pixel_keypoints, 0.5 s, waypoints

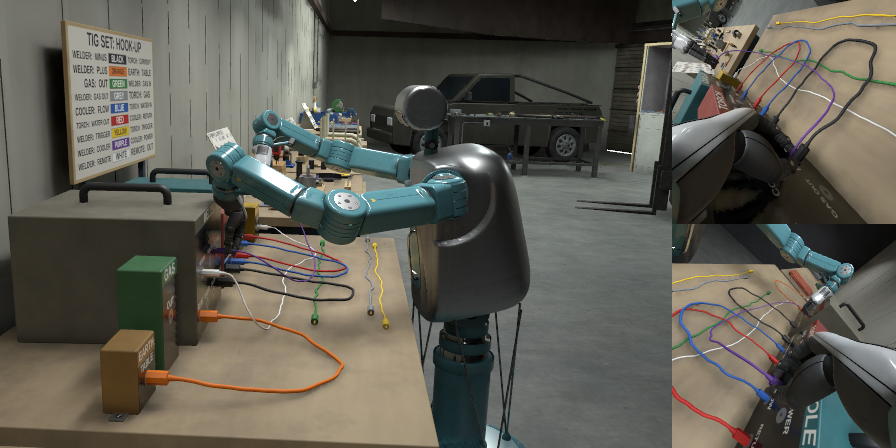R -223 -99 1970, -9 97 21, -4 21 -98, 9, tips 15 33 124, 24 57 125, 7 57 125. L -250 58 1532, -20 98 2, -13 0 -99, 6, tips 17 -38 123, 24 -58 126, 6 -60 125. Base. Camera 1324, 3 -98 -21

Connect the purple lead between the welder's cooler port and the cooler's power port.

R428390500425449498425451502t502519493i499492496m499491496 L405461501393536503396535498t502478490i497514495m499512495 B500500500
